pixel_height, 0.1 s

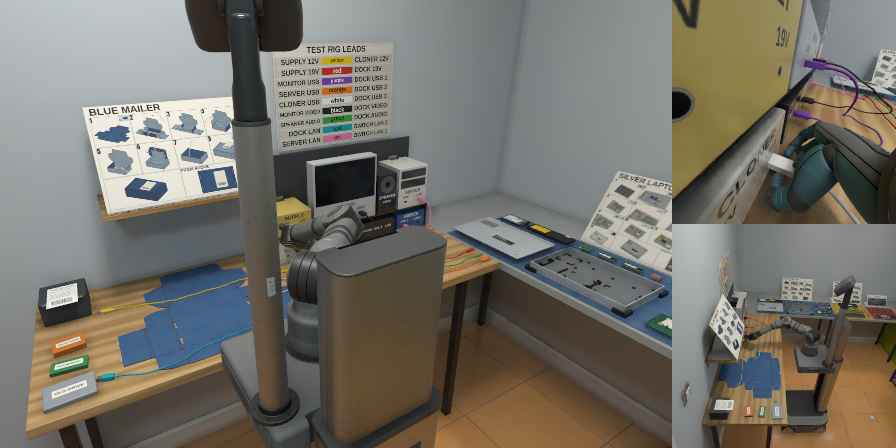R -111 734 1414, -27 82 51, 88 0 48, 14, tips 13 21 90, 14 58 91, 6 36 58. Base. Camera 753, 0 40 92, 100 1 0

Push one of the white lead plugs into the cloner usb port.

R306252023500500500501t500500500i500500500m500500504 B500500500
